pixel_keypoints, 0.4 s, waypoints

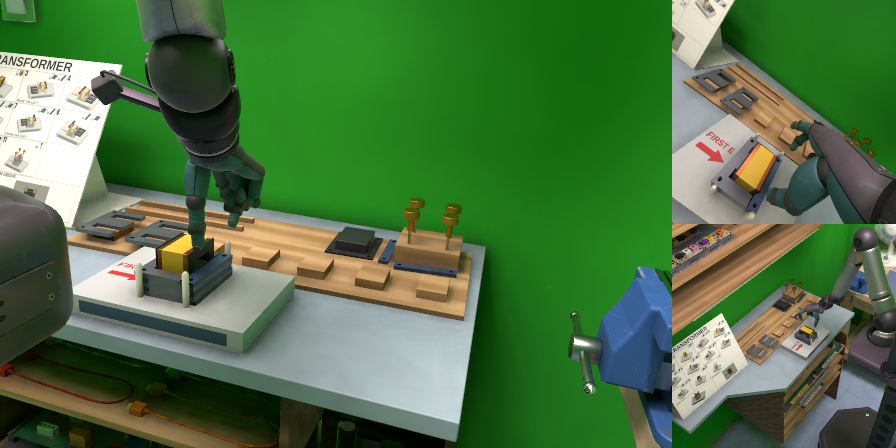R -157 6 682, -16 91 37, 20 -34 92, 86, tips 15 13 125, 24 130 110, 4 98 125, -10 40 66, -21 39 60. Base. Camera 361, 6 -94 -34

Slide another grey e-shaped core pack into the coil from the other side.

R327334651311477643352446630t500499500i500500500m500501499r500499500l500500500 B500500500
